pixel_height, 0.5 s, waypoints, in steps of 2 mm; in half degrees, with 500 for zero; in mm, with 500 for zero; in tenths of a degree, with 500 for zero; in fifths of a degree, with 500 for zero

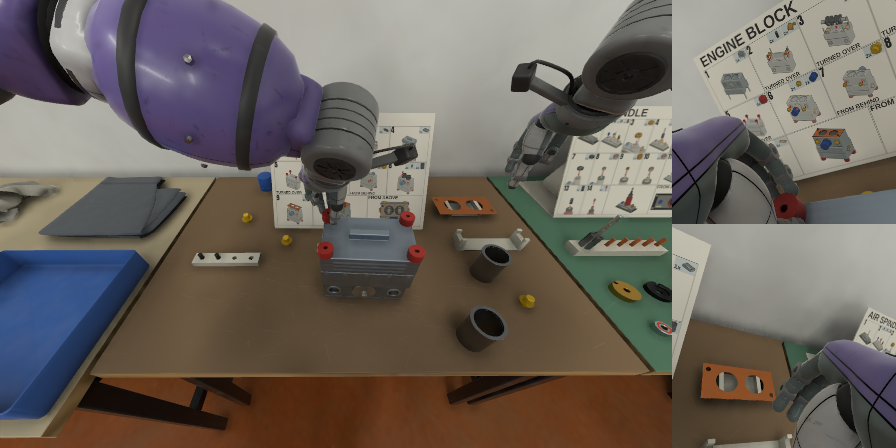R 323 221 349, 0 100 0, 54 0 84, 38, tips 15 20 124, 24 73 125, 6 73 125, -10 40 66. L -12 288 318, 2 100 1, 34 0 -94, 18, tips 17 -30 124, 24 -63 124, 6 -63 124, -10 -40 62. Base. Head 0 45. Camera 1264, 0 71 71, 100 0 0

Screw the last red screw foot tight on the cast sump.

R515173522500500500501t500499500i500500500m500500500r500500499 L329212488500611500485t499481494i499508497m500509496r500499496 B500500500 E500500
